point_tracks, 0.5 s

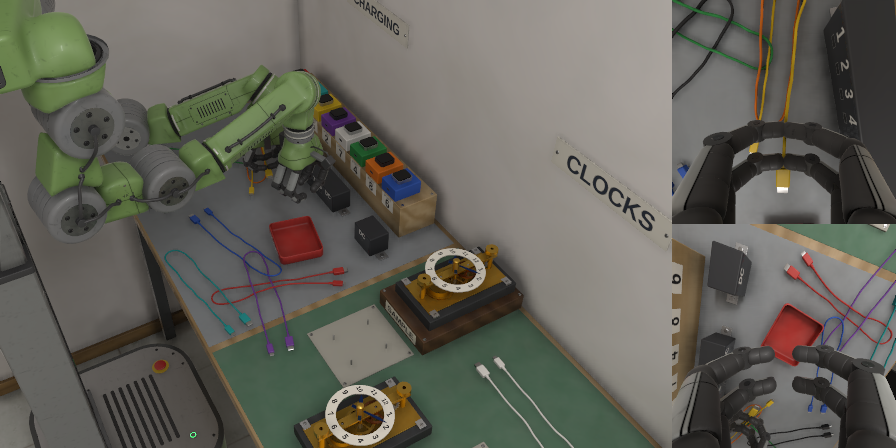R -73 -68 1575, 1 73 68, -65 52 -55, 16, tips 18 -16 131, 18 16 131, -18 16 130, -18 -16 131. L -173 -145 1805, -3 62 78, 97 -18 18, 0, tips 18 4 131, 18 -5 132, -18 -7 129, -18 7 129. Base. Camera 1966, -1 -74 -68
0: (299.1, 146.5, 1.494)
1: (307.0, 187.2, 1.585)
2: (295.5, 195.6, 1.565)
3: (0.018, -0.016, 0.131)
4: (0.018, 0.016, 0.131)
5: (-0.018, 0.016, 0.130)
6: (-0.018, -0.016, 0.131)
10: (262.7, 129.0, 1.711)
11: (269.0, 163.6, 1.807)
12: (261.0, 164.9, 1.803)
13: (0.018, 0.004, 0.131)
14: (0.018, -0.005, 0.132)
15: (-0.018, -0.007, 0.129)
16: (-0.018, 0.007, 0.129)
base: (0.000, 0.000, 0.000)

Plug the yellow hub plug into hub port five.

0: (299.2, 146.6, 1.494)
1: (307.1, 187.3, 1.585)
2: (295.6, 195.7, 1.565)
4: (0.018, 0.017, 0.131)
5: (-0.018, 0.015, 0.131)
6: (-0.018, -0.017, 0.131)
10: (266.6, 121.2, 1.698)
11: (265.7, 157.9, 1.790)
12: (262.0, 162.5, 1.776)
13: (0.018, -0.017, 0.112)
14: (0.018, 0.028, 0.100)
15: (-0.018, 0.021, 0.105)
16: (-0.018, -0.022, 0.104)
